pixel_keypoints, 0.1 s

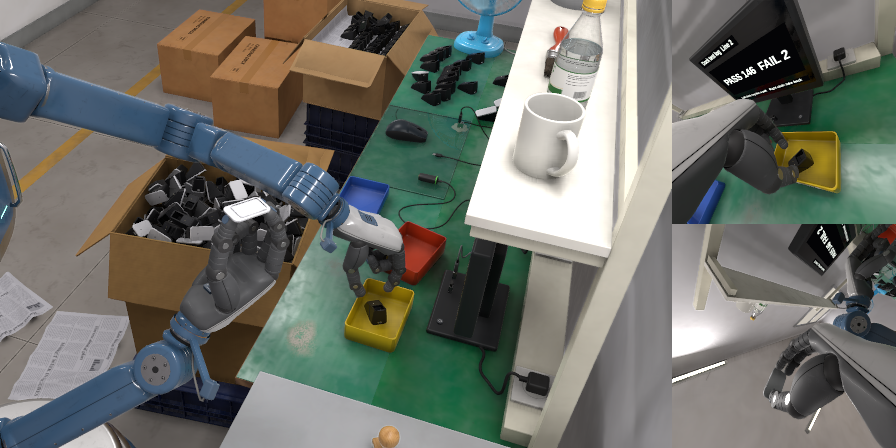R -129 -4 1006, 13 -82 -56, 75 -30 60, 40, tips 21 35 177, 33 97 178, 9 97 178, -14 57 94, -31 56 85. L 80 129 1419, 0 80 60, -97 15 -19, 21, tips 22 -36 177, 22 -96 179, 9 -62 106, -14 -57 94, -30 -55 85. Camera 1091, 4 -77 -64

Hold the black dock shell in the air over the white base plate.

R408588500394505499429485501t500500500i500500500m500500499r500500500l501500500 L550532505532599504548597505t500500500i500500500m500500500l500501500
